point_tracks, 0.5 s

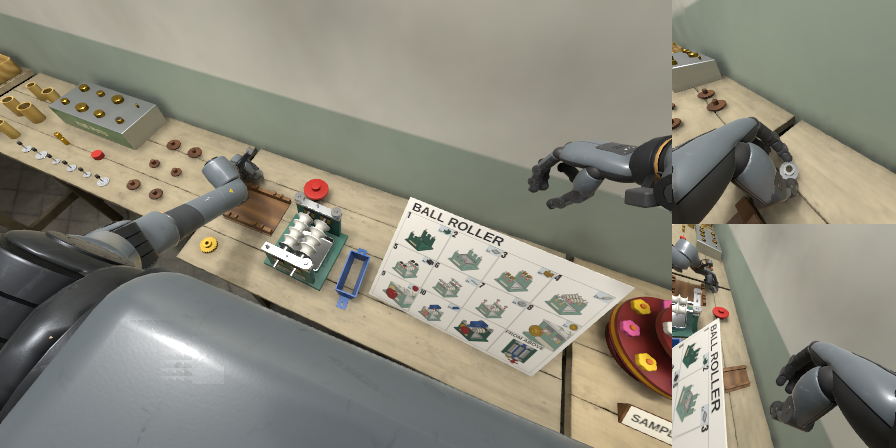R 375 -55 492, 1 50 87, -29 -83 48, 21, tips 17 28 123, 25 66 125, 6 65 125, -13 40 67. L -271 -174 946, 46 20 86, 63 62 -48, 11, tips 17 -27 123, 25 -64 125, 6 -44 71, -13 -40 63. Base. Head 22 60. Camera 1548, 0 -50 -87
0: (602.4, 141.1, 0.387)
1: (554.4, 201.4, 0.482)
2: (539.1, 183.3, 0.501)
3: (0.017, 0.028, 0.123)
4: (0.025, 0.066, 0.125)
5: (0.006, 0.065, 0.125)
6: (-0.013, 0.040, 0.067)
10: (227.6, 157.8, 0.842)
11: (257.9, 174.4, 0.939)
12: (253.4, 169.6, 0.953)
13: (0.017, -0.027, 0.123)
14: (0.025, -0.064, 0.125)
15: (0.006, -0.044, 0.071)
16: (-0.013, -0.040, 0.063)
base: (0.000, 0.000, 0.000)
head: (0.379, 1.051)

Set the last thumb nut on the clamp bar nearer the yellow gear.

0: (602.1, 141.0, 0.388)
1: (554.2, 201.2, 0.482)
2: (538.9, 183.1, 0.502)
6: (-0.013, 0.040, 0.066)
10: (226.9, 156.0, 0.836)
11: (256.6, 172.0, 0.935)
12: (253.7, 168.9, 0.945)
13: (0.018, -0.034, 0.122)
14: (0.024, -0.057, 0.122)
15: (0.006, -0.044, 0.066)
16: (-0.013, -0.040, 0.058)
